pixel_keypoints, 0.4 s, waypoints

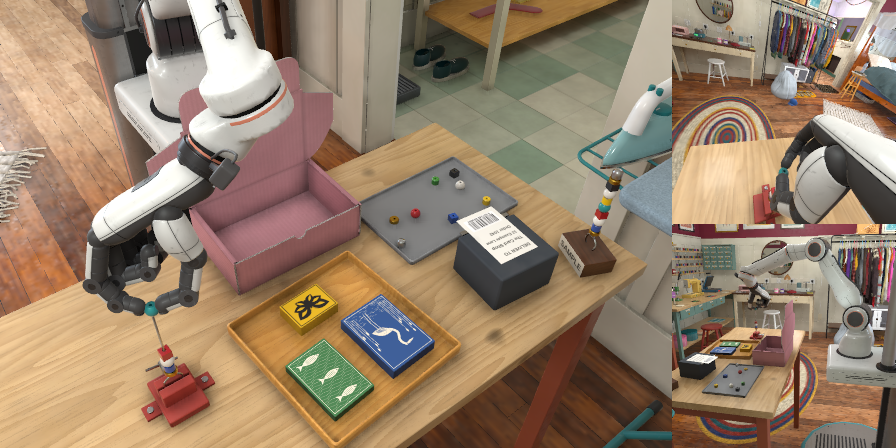R -225 108 751, 2 92 38, -100 3 -3, 2, tips 24 48 155, 26 80 157, 9 62 93, -14 59 83, -31 58 76. Base. Camera 782, 0 -73 -68

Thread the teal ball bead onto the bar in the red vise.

R304510515324642514310643514t501503499i500496498m500500500r500500500l501500501 B500500500
